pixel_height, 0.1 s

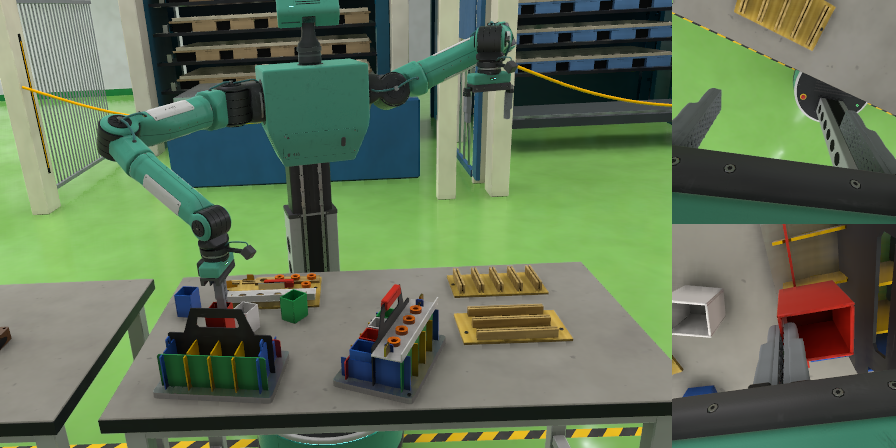R -310 664 1296, 1 100 0, -17 1 -99, 2. L 414 315 1690, 0 100 0, -97 0 -24, 110. Base. Camera 815, -2 34 94, 100 5 0

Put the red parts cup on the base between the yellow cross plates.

R216307144500498500498 L487115501 B500500500
